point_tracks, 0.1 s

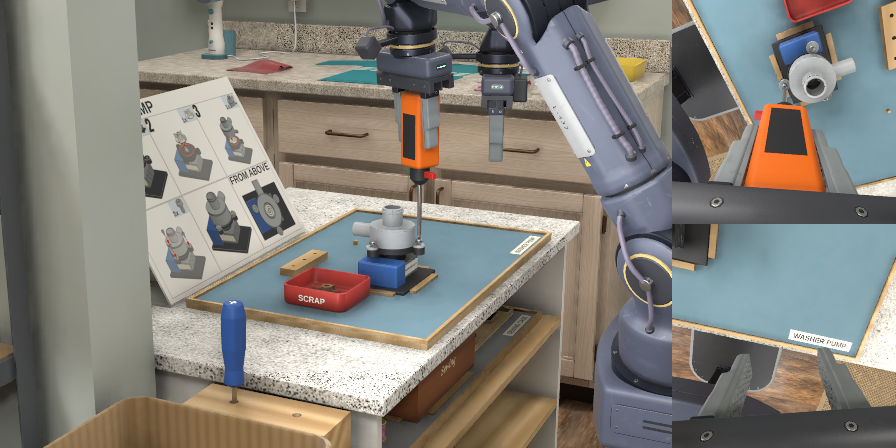R 250 -117 1752, 1 96 27, 16 -27 95, 56. L 117 -125 1593, 8 94 33, -62 -22 76, 42. Base. Camera 546, -1 -96 -27
0: (497.3, 71.7, 1.720)
1: (494.6, 153.4, 1.716)
2: (495.6, 143.6, 1.788)
10: (411.9, 51.7, 1.553)
11: (402.6, 131.9, 1.617)
12: (431.8, 138.7, 1.570)
base: (0.000, 0.000, 0.000)

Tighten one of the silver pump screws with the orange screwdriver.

0: (497.1, 71.4, 1.720)
1: (494.6, 153.1, 1.716)
2: (495.4, 143.3, 1.788)
10: (411.6, 60.4, 1.557)
11: (404.3, 140.7, 1.617)
12: (428.8, 146.5, 1.577)
